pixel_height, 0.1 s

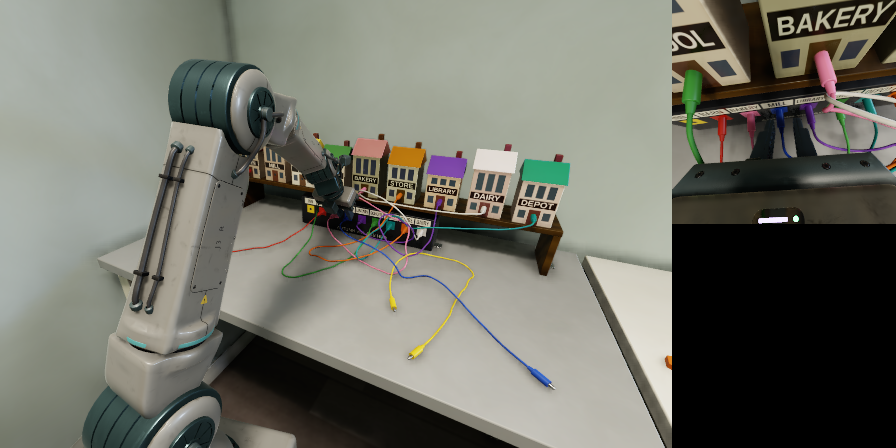R 30 350 808, 31 77 56, 87 0 -49, 24. Base. Camera 430, 0 43 90, 100 -1 0

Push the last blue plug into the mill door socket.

R347211101500516500500 B500500500
